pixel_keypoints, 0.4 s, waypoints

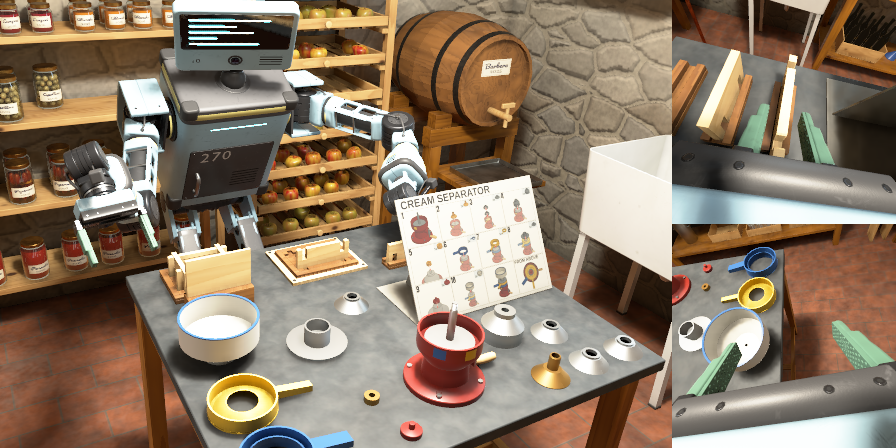R -417 54 1298, 44 87 -24, -79 24 -57, 110. L 308 17 1849, 68 39 62, 48 42 -78, 36. Base. Camera 892, 5 -90 -44

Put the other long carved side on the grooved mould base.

R267462500319526500256553500 L587488507617520509606508505 B500500500
